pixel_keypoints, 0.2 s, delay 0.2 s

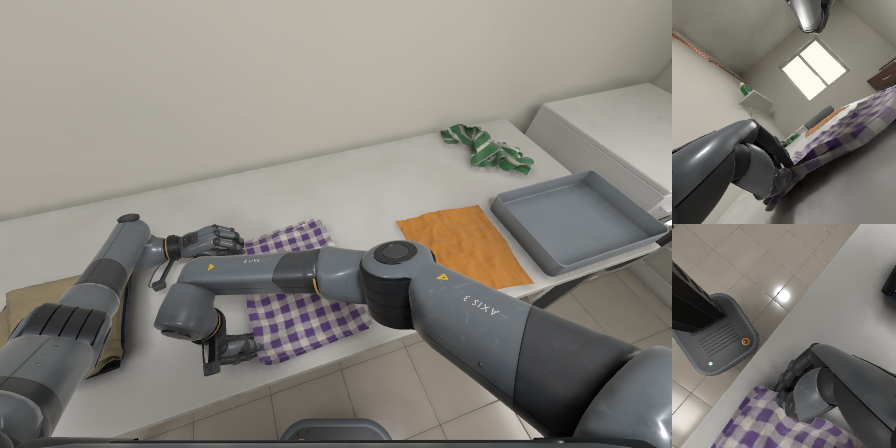R -176 270 636, 68 26 69, -67 61 42, 0, tips 16 46 121, 24 58 124, 6 58 124, -13 54 121. L -267 72 790, 67 27 70, -68 60 42, 0, tips 16 -45 121, 24 -58 125, 6 -57 124, -13 -52 121. Base. Head 0 52. Camera 1504, 0 -62 -78

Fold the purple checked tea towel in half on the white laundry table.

R365685499421680502416686502t504519490i499487494m500493497r500500500 L357524503t504480490i499517493m500507497r500500500 B500500500 E499500
